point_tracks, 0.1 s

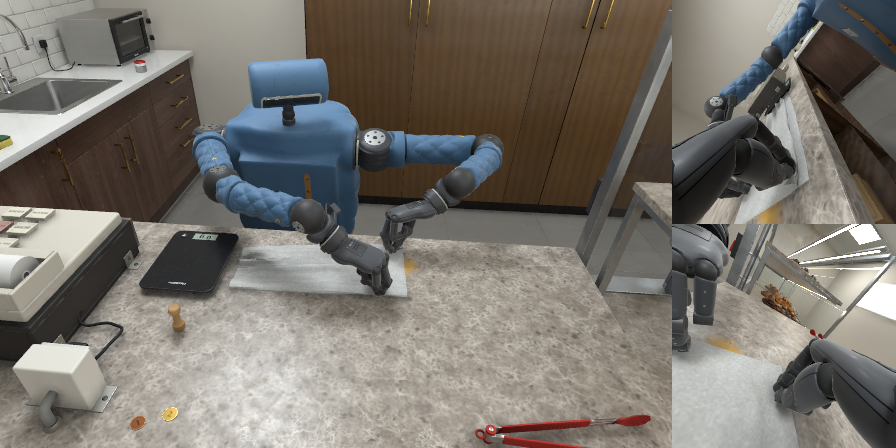R 92 136 933, 28 82 51, 86 3 -52, 0, tips 16 42 123, 24 50 125, 6 48 124, -14 42 57. L 138 54 1054, -27 92 29, 95 21 22, 0, tips 16 -42 123, 24 -51 125, 6 -49 124, -14 -43 56. Camera 1552, 0 -83 -56
0: (364.2, 241.7, 0.872)
1: (373.3, 285.0, 0.939)
2: (381.6, 286.0, 0.928)
3: (0.016, 0.042, 0.123)
4: (0.024, 0.050, 0.125)
5: (0.006, 0.048, 0.124)
6: (-0.014, 0.042, 0.057)
10: (406.3, 199.5, 1.020)
11: (394.7, 245.9, 1.056)
12: (387.2, 244.3, 1.052)
13: (0.016, -0.042, 0.123)
14: (0.024, -0.051, 0.125)
15: (0.006, -0.049, 0.124)
16: (-0.014, -0.043, 0.056)

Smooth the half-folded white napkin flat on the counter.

0: (364.4, 243.6, 0.875)
1: (373.3, 286.6, 0.941)
2: (381.6, 287.6, 0.931)
3: (0.018, 0.050, 0.120)
4: (0.023, 0.043, 0.122)
5: (0.006, 0.045, 0.123)
6: (-0.013, 0.042, 0.057)
10: (408.2, 196.2, 1.035)
11: (396.6, 242.0, 1.072)
12: (389.2, 240.4, 1.068)
13: (0.018, -0.051, 0.120)
14: (0.023, -0.044, 0.123)
15: (0.006, -0.046, 0.122)
16: (-0.013, -0.043, 0.057)
